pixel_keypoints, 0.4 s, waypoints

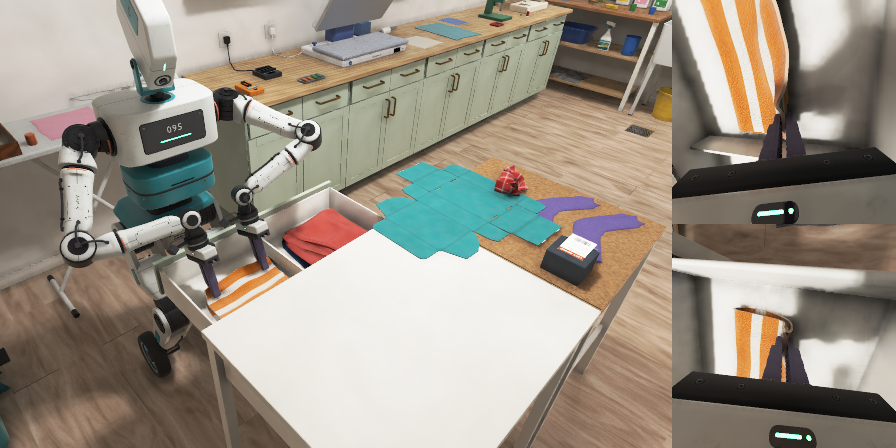R -386 219 1492, 21 91 35, -67 -13 73, 7. L -249 142 1605, 21 91 36, -67 -14 73, 7. Base. Camera 1099, 3 -81 -59

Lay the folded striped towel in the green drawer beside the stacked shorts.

R366552505378602511376600506 L416515505424560505426561510 B500500500
